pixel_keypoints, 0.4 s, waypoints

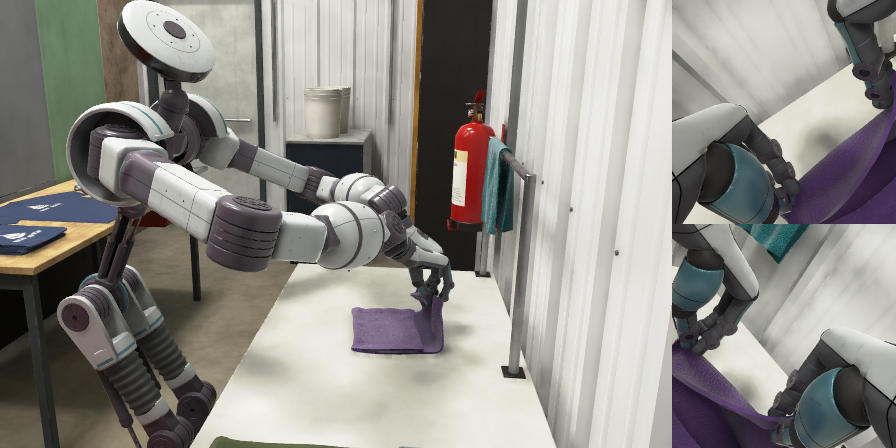R 247 188 1531, 18 93 33, 91 -28 31, 0, tips 19 46 154, 31 62 155, 4 62 154. L 244 171 1691, -5 96 27, -99 -8 11, 0, tips 22 -56 151, 33 -65 154, 6 -65 153. Base. Camera 1502, 0 -97 -26

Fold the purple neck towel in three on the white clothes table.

R571546504570612502580609504t507539483i497476488m502488493 L578530501567589502575591502t503476488i496518492m501508496 B500500500
